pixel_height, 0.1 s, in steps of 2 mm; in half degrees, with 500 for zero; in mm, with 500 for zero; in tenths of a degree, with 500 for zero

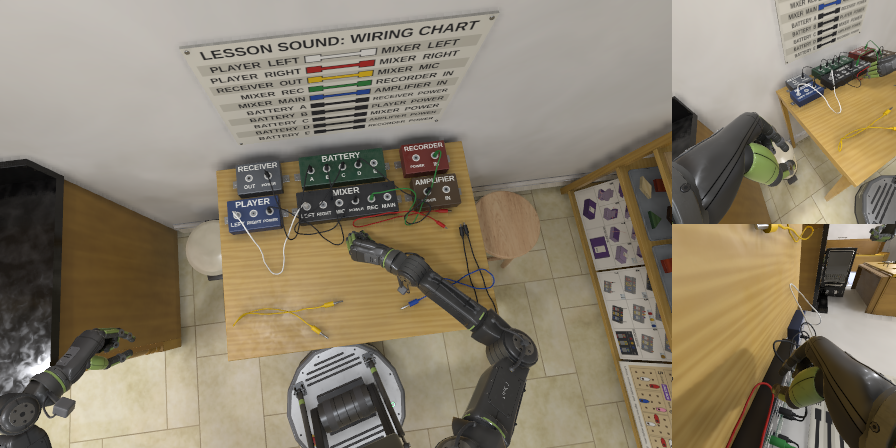R 62 1091 202, -18 62 77, -98 -2 -21, 5, tips 15 32 125, 16 61 125, 6 44 74, -10 40 66, -22 39 60. L -481 892 -95, 42 91 -4, -5 -2 -100, 6, tips 15 -32 124, 15 -62 125, 6 -44 74, -10 -40 66, -22 -39 60. Base. Camera 1965, 0 98 21, 100 0 0

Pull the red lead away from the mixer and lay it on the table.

R356235436500500500501t500500500i500501500m500500500r500500499l500500500 L127345537500500500501t500501500i499500500m500500500r500500500l500500500 B500500500
